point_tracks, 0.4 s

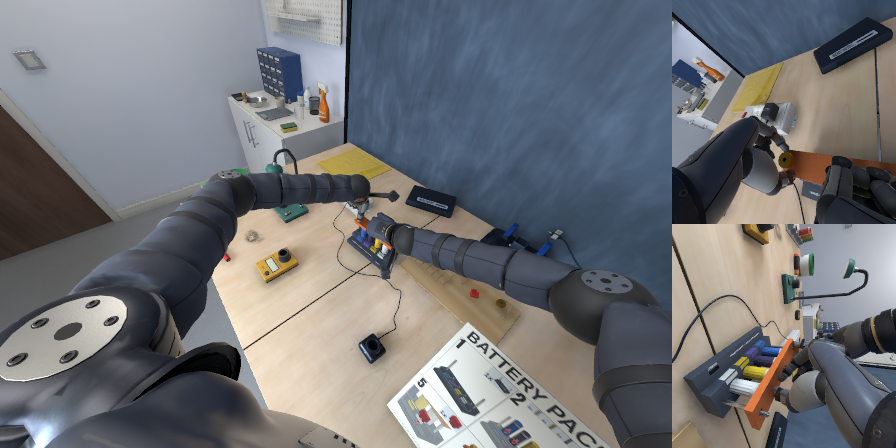R 158 33 770, 39 12 91, -81 -42 40, 2, tips 15 35 124, 16 59 126, 6 44 74, -10 40 66, -21 39 59. L 91 -30 825, 0 70 71, -20 70 -69, 15, tips 12 -26 124, 18 -68 125, 7 -45 70, -10 -42 62, -22 -40 56. Base. Head 29 46. Camera 687, 0 -70 -71
0: (373.8, 229.5, 0.660)
1: (385.1, 234.3, 0.766)
2: (379.3, 231.4, 0.774)
3: (0.015, 0.035, 0.124)
4: (0.016, 0.059, 0.126)
5: (0.006, 0.044, 0.074)
6: (-0.010, 0.040, 0.066)
7: (-0.021, 0.039, 0.059)
10: (363.4, 187.4, 0.740)
11: (359.8, 217.9, 0.813)
12: (361.0, 211.3, 0.837)
13: (0.012, -0.026, 0.124)
14: (0.018, -0.068, 0.125)
15: (0.007, -0.045, 0.070)
16: (-0.010, -0.042, 0.062)
17: (-0.022, -0.040, 0.056)
base: (0.000, 0.000, 0.000)
head: (0.498, 0.798)

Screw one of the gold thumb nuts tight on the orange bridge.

0: (373.5, 231.1, 0.666)
1: (384.9, 236.1, 0.771)
2: (378.9, 233.2, 0.780)
3: (0.019, 0.034, 0.125)
4: (0.016, 0.060, 0.126)
5: (0.006, 0.044, 0.075)
7: (-0.021, 0.039, 0.060)
10: (363.5, 187.5, 0.742)
11: (360.1, 216.5, 0.820)
12: (360.8, 212.8, 0.834)
13: (0.014, -0.041, 0.122)
14: (0.017, -0.052, 0.122)
15: (0.007, -0.045, 0.069)
17: (-0.021, -0.041, 0.055)
